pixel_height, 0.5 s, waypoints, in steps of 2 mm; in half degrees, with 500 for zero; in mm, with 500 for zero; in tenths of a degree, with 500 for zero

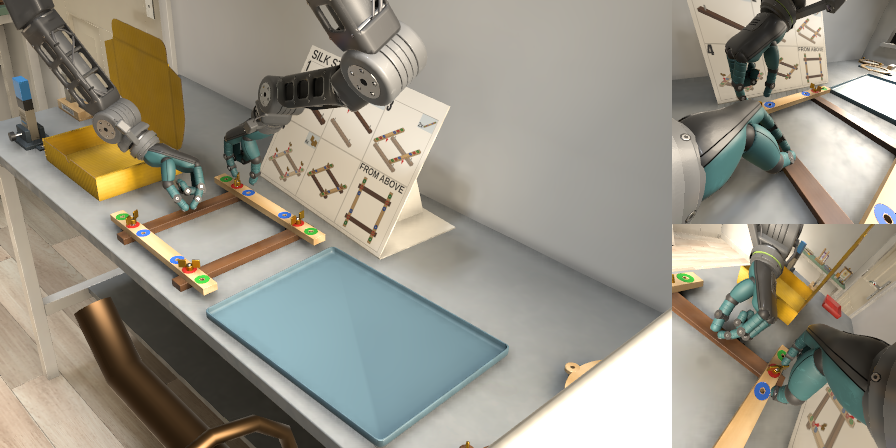R -186 744 1456, 0 100 0, -75 0 66, 22, tips 15 22 124, 16 74 126, 6 44 75, -10 40 66. L -289 775 1385, 22 78 -59, -94 0 -35, 0, tips 20 -37 123, 17 -53 122, 7 -43 73, -10 -41 65. Base. Camera 1599, 0 51 86, 100 0 0

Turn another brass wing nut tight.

R252180427500500500499t500500500i499499500m500500500r500500499 L188208407501500501506t495505502i498491503m500500499r500500499 B500500500
